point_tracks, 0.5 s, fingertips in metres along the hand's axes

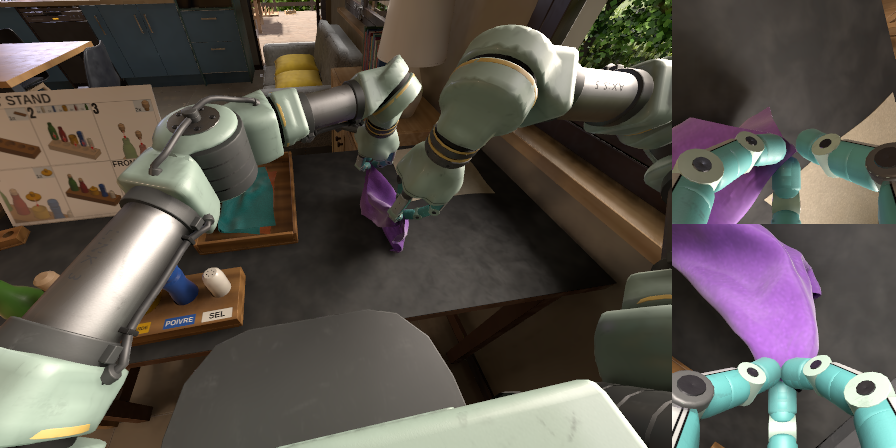R 121 -21 445, -13 48 87, 17 87 -45, 2, tips 0 -11 146, 8 2 146, -8 3 146. L 87 -153 614, 1 23 97, -20 -95 23, 7, tips 0 17 147, 8 -3 146, -8 -3 146. Base. Head -10 48. Camera 478, 0 -66 -75
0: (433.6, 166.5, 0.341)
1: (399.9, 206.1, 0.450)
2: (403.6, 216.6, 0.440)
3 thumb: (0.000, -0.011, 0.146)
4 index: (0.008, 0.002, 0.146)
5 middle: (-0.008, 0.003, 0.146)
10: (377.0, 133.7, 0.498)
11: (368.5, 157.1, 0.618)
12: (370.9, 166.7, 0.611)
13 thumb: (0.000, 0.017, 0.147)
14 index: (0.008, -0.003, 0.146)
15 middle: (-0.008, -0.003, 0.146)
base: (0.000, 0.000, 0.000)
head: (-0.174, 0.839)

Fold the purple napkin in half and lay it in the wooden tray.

0: (406.2, 188.7, 0.367)
1: (379.5, 221.5, 0.476)
2: (382.0, 230.6, 0.467)
4 index: (0.003, 0.001, 0.144)
5 middle: (-0.003, 0.002, 0.144)
10: (369.8, 142.4, 0.513)
11: (362.6, 165.6, 0.632)
12: (364.3, 172.5, 0.627)
13 thumb: (0.000, 0.017, 0.146)
14 index: (0.004, -0.002, 0.145)
15 middle: (-0.004, -0.002, 0.144)
head: (-0.176, 0.839)
